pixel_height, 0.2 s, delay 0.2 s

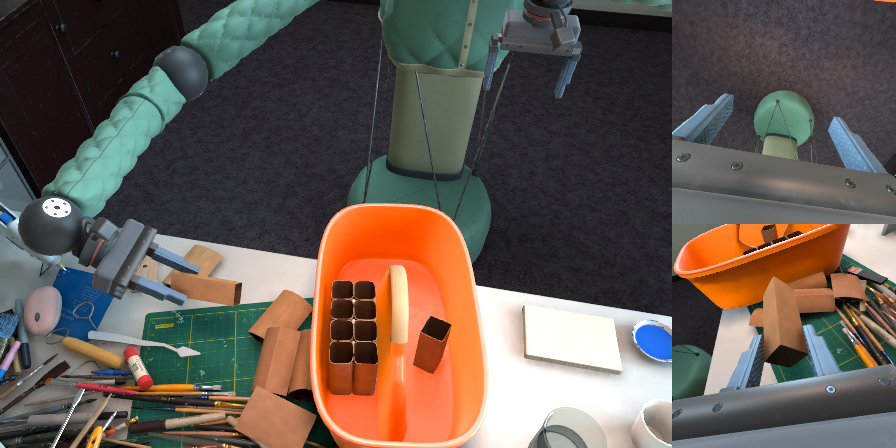R -237 673 491, 87 46 -17, -19 0 -98, 44. L 324 510 795, 0 100 0, -98 0 20, 110. Camera 797, 0 74 68, 100 0 0

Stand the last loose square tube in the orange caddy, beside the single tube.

R208262174500496515499 L522084287500500500500
